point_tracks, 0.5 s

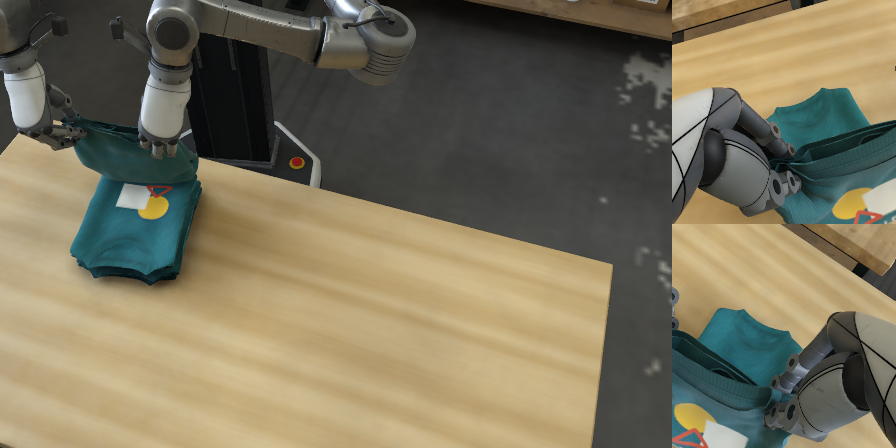R -446 -160 1212, 29 25 92, -9 97 -24, 2, tips 16 37 136, 26 54 136, 8 58 137, -11 46 129. L -307 -150 1202, -22 21 95, 9 -97 24, 0, tips 18 -46 133, 26 -61 136, 7 -60 137, -12 -55 129. Base. Camera 1908, 0 -60 -80
0: (27.1, 101.1, 1.101)
1: (76.9, 123.8, 1.214)
2: (74.6, 136.0, 1.209)
3: (0.016, 0.037, 0.136)
4: (0.026, 0.054, 0.136)
5: (0.008, 0.058, 0.137)
6: (-0.011, 0.046, 0.129)
10: (152.9, 109.7, 1.088)
11: (156.0, 129.9, 1.204)
12: (154.2, 140.9, 1.200)
13: (0.018, -0.046, 0.133)
14: (0.026, -0.061, 0.136)
15: (0.007, -0.060, 0.137)
16: (-0.012, -0.055, 0.129)
base: (0.000, 0.000, 0.000)

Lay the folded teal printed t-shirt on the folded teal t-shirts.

0: (26.1, 106.3, 1.101)
1: (76.1, 128.2, 1.214)
2: (74.1, 139.1, 1.209)
3: (0.023, 0.085, 0.112)
4: (0.018, 0.030, 0.124)
5: (0.005, 0.041, 0.128)
6: (-0.011, 0.046, 0.128)
10: (152.5, 114.7, 1.087)
11: (155.7, 133.5, 1.204)
12: (153.9, 144.6, 1.200)
13: (0.022, -0.080, 0.114)
14: (0.020, -0.036, 0.124)
15: (0.006, -0.045, 0.129)
16: (-0.012, -0.054, 0.129)
